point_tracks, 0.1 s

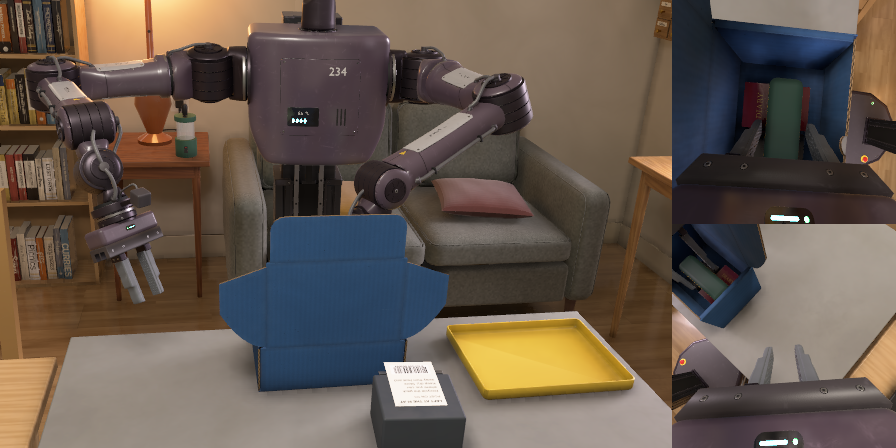R -308 110 1188, 35 93 10, -56 29 -77, 30. L -24 190 1270, -37 88 30, -18 -38 91, 62. Base. Camera 1493, 4 -92 -38
0: (117.8, 221.5, 1.176)
1: (157.2, 284.9, 1.208)
2: (133.7, 296.1, 1.169)
10: (347.4, 273.0, 1.234)
11: (317.8, 320.3, 1.308)
12: (325.3, 345.0, 1.233)
base: (0.000, 0.000, 0.000)

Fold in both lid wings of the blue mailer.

0: (123.6, 213.9, 1.155)
1: (163.7, 277.4, 1.193)
2: (142.6, 289.2, 1.151)
10: (351.6, 249.4, 1.217)
11: (321.1, 298.6, 1.290)
12: (328.9, 322.2, 1.216)
